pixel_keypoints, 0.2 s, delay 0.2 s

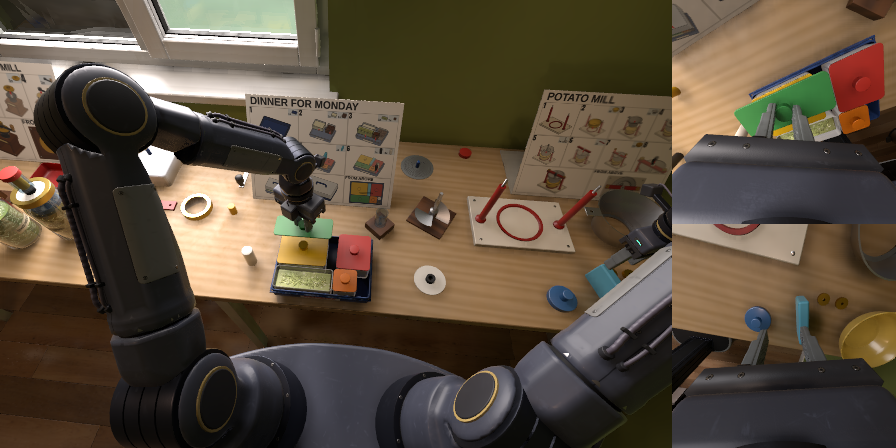R 635 82 715, 0 54 84, 98 -17 11, 46. L -81 -1 800, 1 54 84, 82 48 -31, 23. Base. Head 5 57. Camera 797, 0 -54 -84

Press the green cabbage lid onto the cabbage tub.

R830512500770558500797550500 L459506414467550429461544421 B500500500 E501500
